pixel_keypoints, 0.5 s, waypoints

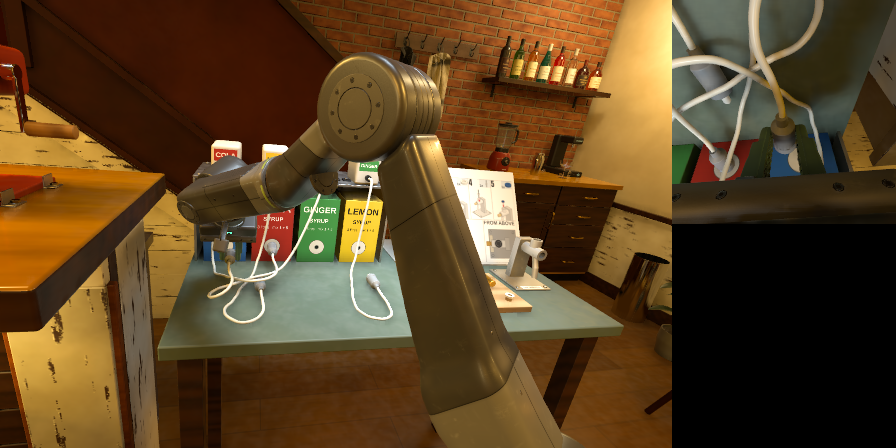R -240 69 800, -20 65 73, -97 -4 -23, 23. Base. Camera 411, 11 -94 -32

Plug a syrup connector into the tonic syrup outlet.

R385488550391539541382538548 B500500500
